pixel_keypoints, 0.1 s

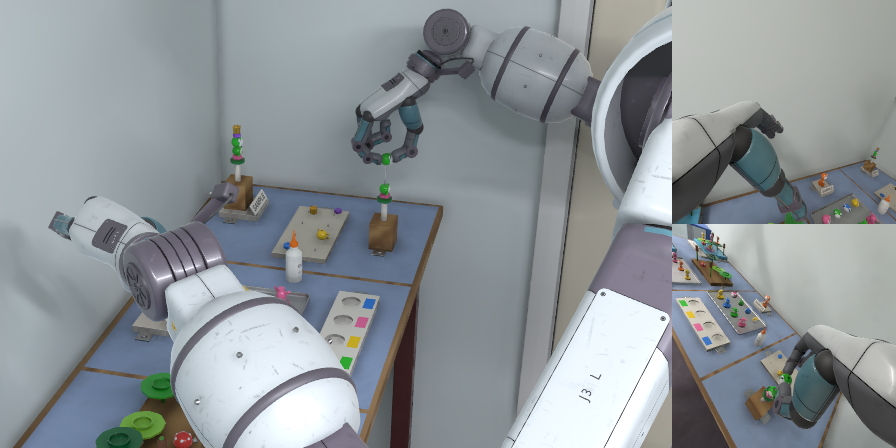R 87 -109 1997, -1 92 39, -97 8 -24, 6, tips 25 38 133, 27 74 135, 9 56 78. L -242 29 1343, 5 22 97, 90 42 -14, 119, tips 21 13 152, 30 -130 154, 6 -130 154. Base. Camera 1762, 2 -89 -45

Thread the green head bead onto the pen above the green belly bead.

R550313500552408500542409501t501508497i502491496m500500500 L275501500
